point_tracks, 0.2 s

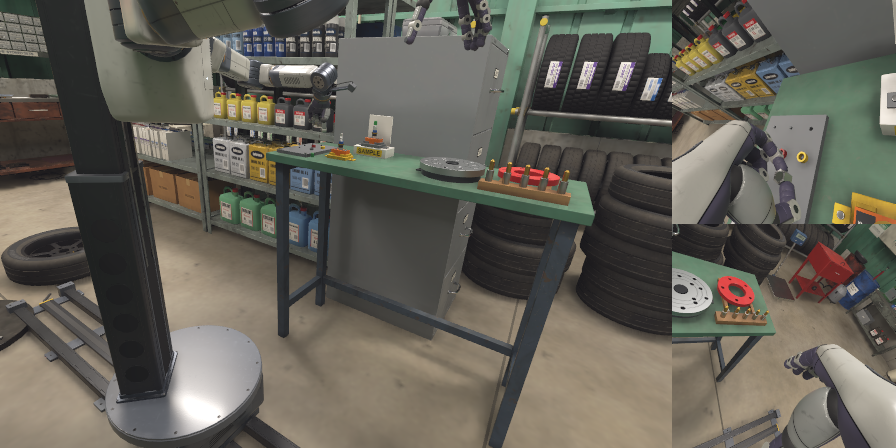R 185 -323 596, -5 93 37, 97 -3 22, 96, tips 15 -12 123, 21 106 124, 4 106 125, -13 107 122, -28 104 102. L -51 -347 1297, -5 92 38, 16 38 -91, 4, tips 18 -31 106, 19 -56 108, 6 -45 62, -10 -43 56, -22 -42 51. Base. Camera 1129, 5 -93 -38
0: (453.0, -44.7, 0.552)
1: (409.9, 35.8, 0.584)
2: (469.7, 41.5, 0.609)
3: (0.015, -0.012, 0.123)
4: (0.021, 0.106, 0.124)
5: (0.004, 0.106, 0.125)
6: (-0.013, 0.107, 0.122)
7: (-0.028, 0.104, 0.102)
10: (322.6, 98.7, 1.252)
11: (321.9, 132.6, 1.286)
12: (321.1, 131.7, 1.309)
13: (0.018, -0.031, 0.106)
14: (0.019, -0.056, 0.108)
15: (0.006, -0.045, 0.062)
16: (-0.010, -0.043, 0.056)
17: (-0.022, -0.042, 0.051)
base: (0.000, 0.000, 0.000)

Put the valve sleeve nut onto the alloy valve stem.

0: (453.1, -45.0, 0.551)
1: (409.9, 35.6, 0.583)
2: (469.8, 41.3, 0.609)
10: (326.5, 97.0, 1.238)
11: (325.8, 131.2, 1.274)
12: (324.3, 130.4, 1.292)
13: (0.018, -0.034, 0.105)
14: (0.020, -0.051, 0.106)
15: (0.007, -0.045, 0.063)
16: (-0.010, -0.042, 0.057)
17: (-0.021, -0.041, 0.051)
